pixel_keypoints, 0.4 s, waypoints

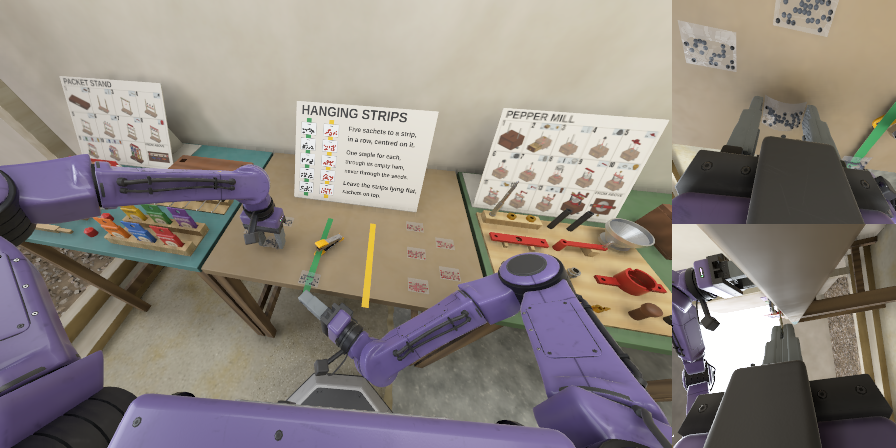R -75 184 557, -76 -49 42, 0 65 76, 2. L -183 49 638, 0 64 77, 98 14 -11, 49. Base. Camera 1307, 0 -64 -76

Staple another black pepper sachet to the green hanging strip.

R506658501469607504470610494 L424479491447525493424519493 B500500500
